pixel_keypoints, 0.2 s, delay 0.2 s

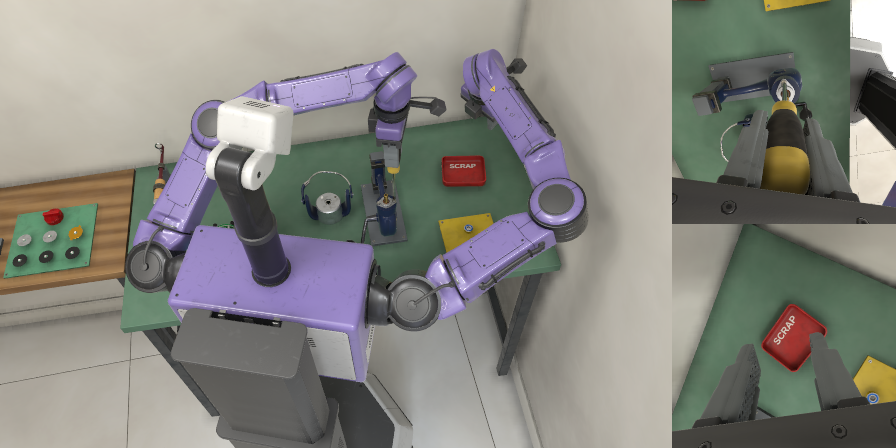R 341 -248 1426, 22 25 94, 68 65 -33, 44. L 120 -144 1291, 10 57 81, -22 81 -55, 30. Base. Camera 1281, -9 -57 -82

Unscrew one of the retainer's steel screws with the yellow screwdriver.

R646303500 L555337502552401511560395493 B500500500
